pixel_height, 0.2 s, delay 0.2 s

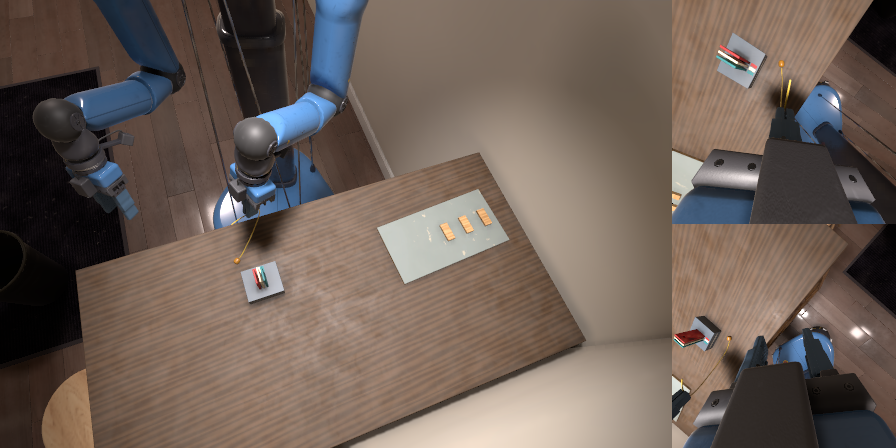R -435 776 343, 9 94 -33, -91 21 35, 51. L -150 778 348, -17 97 -18, -65 3 76, 1. Base. Camera 951, 5 92 38, 100 -6 0

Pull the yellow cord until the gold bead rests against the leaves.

R156226142514540448467 L283211183494502502499 B500500500
